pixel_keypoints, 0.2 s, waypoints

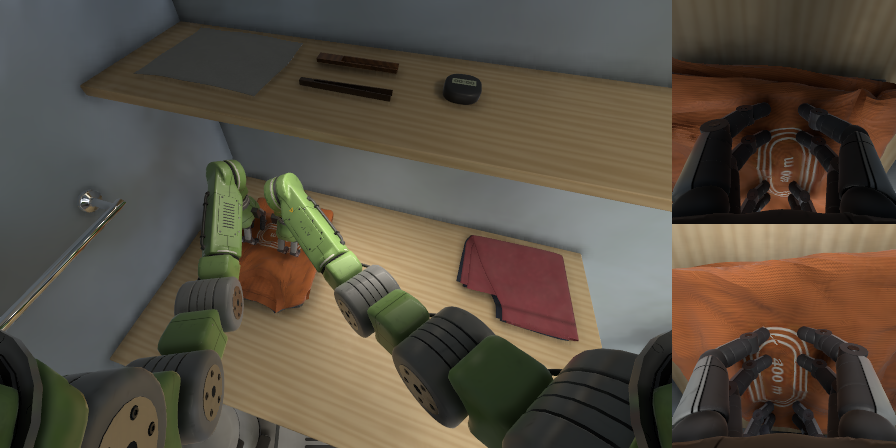R -126 58 861, -4 51 86, -26 82 -50, 30, tips 18 -23 147, 18 23 147, -18 23 147, -18 -23 147. L -257 25 883, 2 54 84, 25 -82 52, 30, tips 19 23 147, 18 -23 147, -18 -23 147, -18 23 147. Base. Head 0 54. Camera 797, 0 -58 -82

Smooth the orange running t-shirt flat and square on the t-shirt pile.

R453491483460514483455531487t500501500i500500500m500500500r500500500 L404472484421495488412518482t500500500i500500500m500500500r500500500 B500500500
